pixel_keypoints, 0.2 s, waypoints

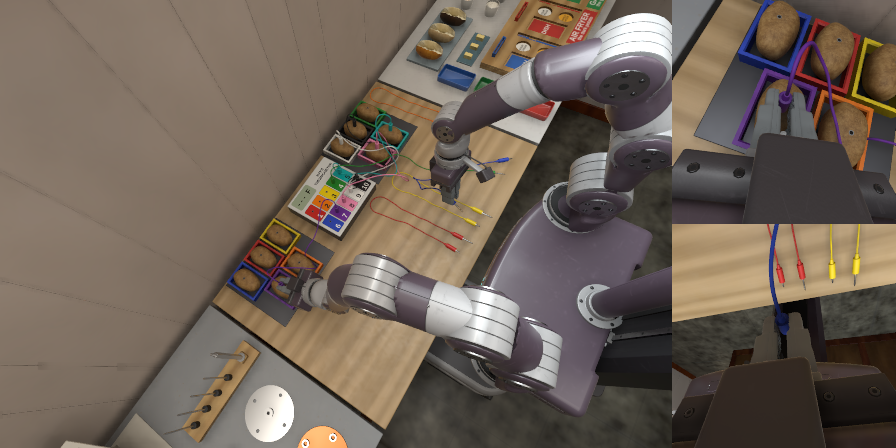R 281 -69 864, 24 58 78, 63 -70 33, 12. L -143 170 974, -67 1 74, 36 -88 33, 12. Base. Camera 1017, -12 -38 -92

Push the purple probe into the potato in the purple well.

R600437538604492526608484522 L475601512452588512448598516 B500500500
